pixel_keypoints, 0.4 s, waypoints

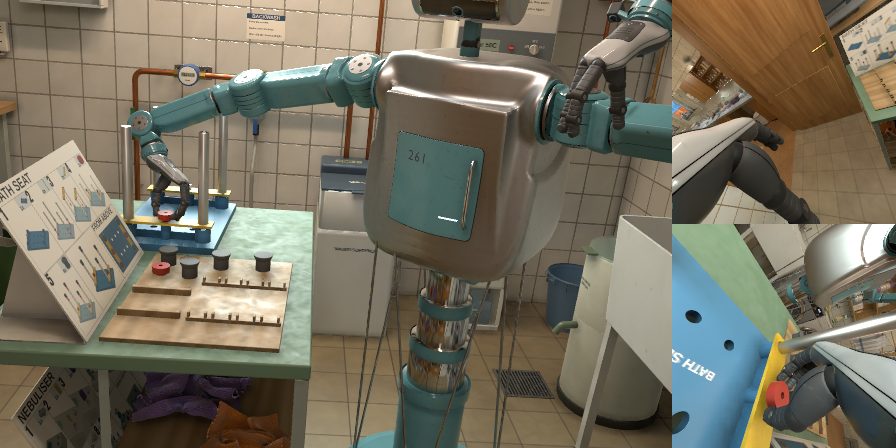R -409 -27 1596, -21 98 -6, 94 18 -30, 38, tips 15 20 125, 21 73 126, 3 73 125. L 348 -136 888, -8 94 32, 81 -13 57, 96, tips 15 12 123, 21 -106 124, 4 -106 125. Base. Camera 610, 8 -94 -33

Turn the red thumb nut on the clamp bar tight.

R342410493325479500337484500t501507499i500493500m500496500 L774211500
